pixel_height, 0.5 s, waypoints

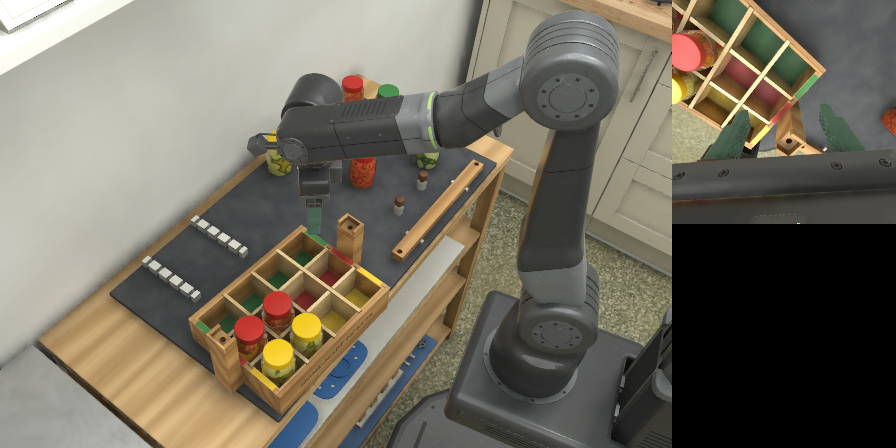R -16 855 751, 0 100 -1, -7 1 100, 72. Base. Camera 1056, 2 77 64, 100 -3 0

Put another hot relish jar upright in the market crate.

R351150167501500500500 B500500500
